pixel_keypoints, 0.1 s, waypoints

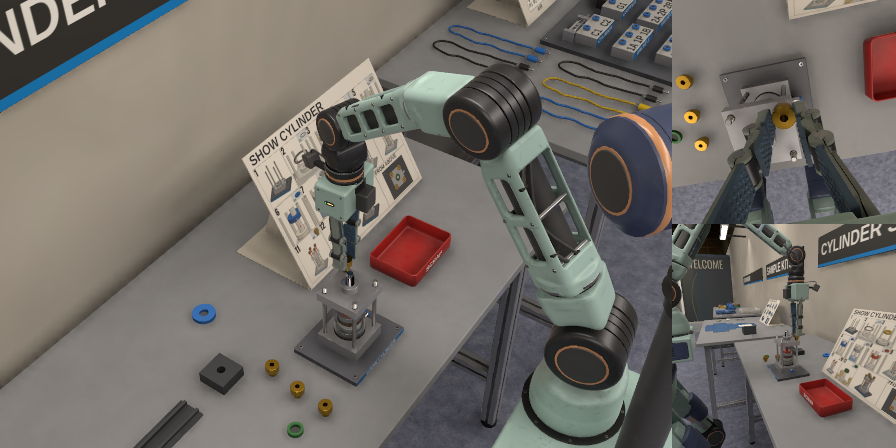R 16 51 1576, 1 73 68, 52 -59 62, 23. Camera 1289, -1 -74 -67

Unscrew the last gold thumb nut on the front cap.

R508466501508552501508532500
